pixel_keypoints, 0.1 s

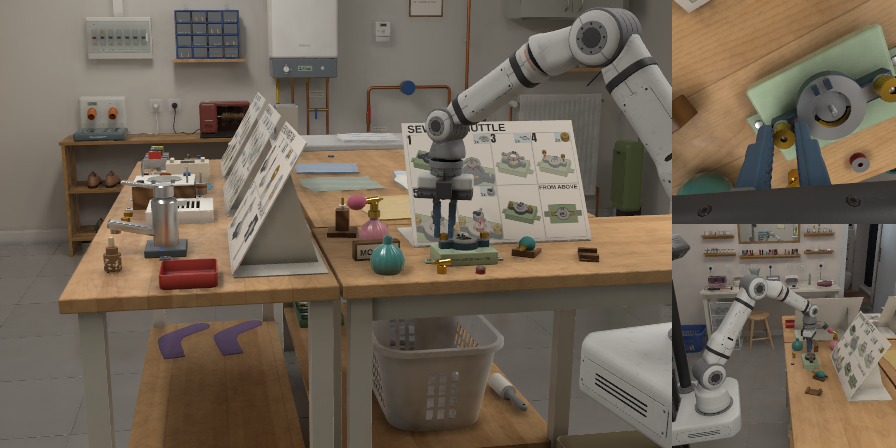R 226 16 1703, 0 97 22, 97 5 -22, 17. Base. Camera 460, 0 -98 -22

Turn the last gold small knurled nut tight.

R608426500603509500611511500
